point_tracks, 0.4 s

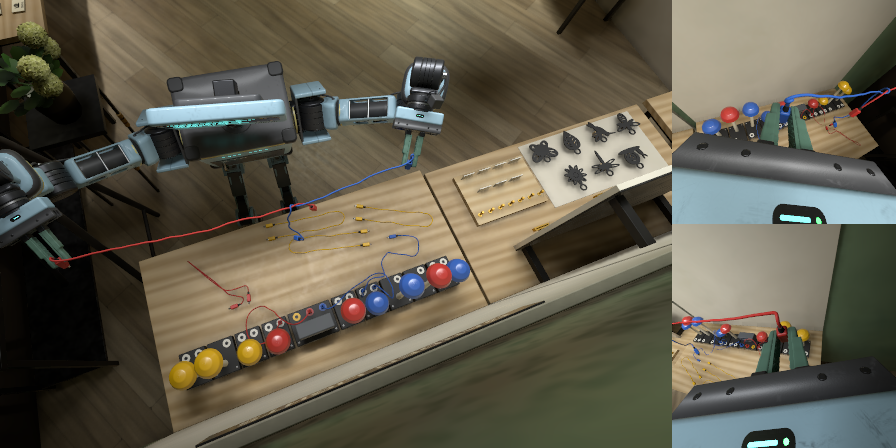R -579 74 772, 53 81 25, -77 58 -25, 13. L 180 -153 905, -17 97 15, -98 -17 2, 13. Base. Camera 2208, 5 -35 -94
0: (15.0, 211.3, 0.742)
1: (65.4, 253.5, 0.776)
2: (50.3, 263.1, 0.767)
10: (418.4, 110.6, 0.887)
11: (401.8, 159.4, 0.906)
12: (415.1, 161.7, 0.905)
base: (0.000, 0.000, 0.000)

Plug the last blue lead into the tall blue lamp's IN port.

0: (14.9, 211.2, 0.742)
1: (62.3, 255.3, 0.774)
2: (53.1, 261.2, 0.769)
10: (418.4, 110.5, 0.887)
11: (404.5, 159.8, 0.906)
12: (412.5, 161.2, 0.905)
